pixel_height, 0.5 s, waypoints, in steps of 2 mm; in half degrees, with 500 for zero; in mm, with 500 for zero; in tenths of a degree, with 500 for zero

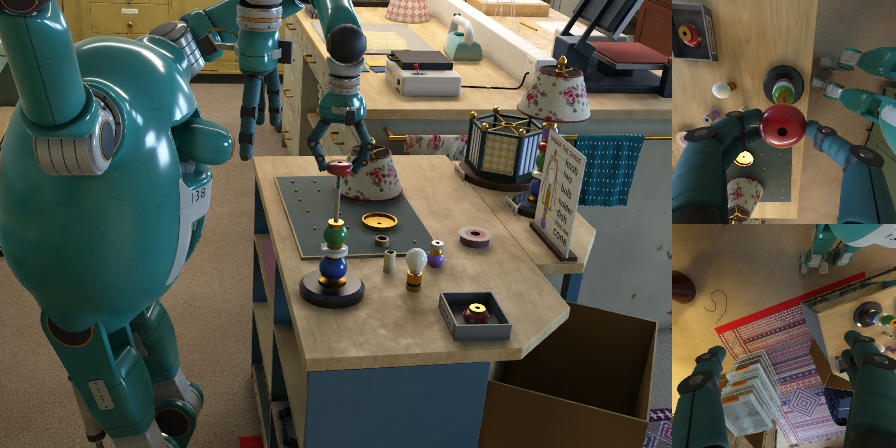R -87 402 1160, 0 100 0, 12 0 99, 126, tips 0 -75 146, 12 74 147, -12 74 147. L 41 603 1576, 0 100 0, -99 0 -14, 46, tips 0 32 145, 12 -31 146, -12 -31 147. Base. Camera 1651, 2 42 91, 100 -6 0

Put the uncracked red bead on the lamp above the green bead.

R256130624 L338168519500500500485t500487497i500510498m500511498 B500500500
